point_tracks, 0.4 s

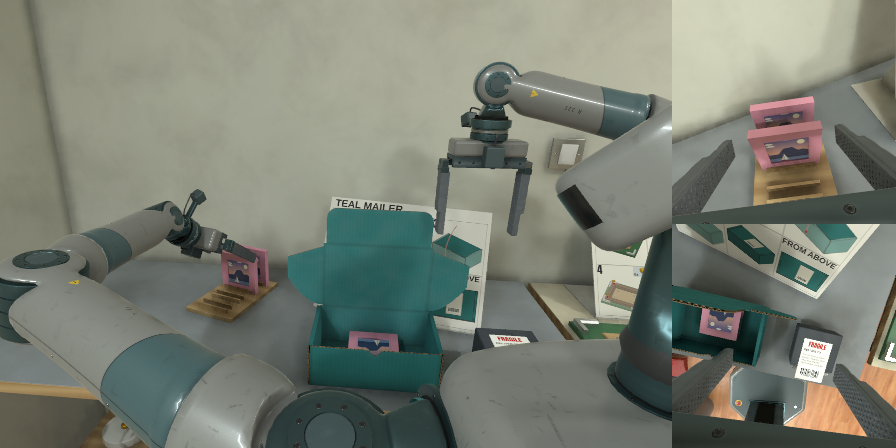R 268 7 793, -2 95 32, 100 2 1, 128. L -278 75 1084, 31 31 90, 92 15 -37, 128. Base. Camera 561, 3 -95 -32
0: (483.7, 164.0, 0.755)
1: (436.5, 225.6, 0.792)
2: (513.7, 227.2, 0.794)
10: (200.9, 238.9, 0.976)
11: (252.4, 256.6, 1.056)
12: (205.6, 246.8, 1.111)
base: (0.000, 0.000, 0.000)

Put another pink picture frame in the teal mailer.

0: (483.5, 164.2, 0.756)
1: (436.3, 225.8, 0.793)
2: (513.4, 227.3, 0.795)
10: (203.5, 244.5, 0.987)
11: (254.3, 261.6, 1.068)
12: (207.9, 251.8, 1.122)
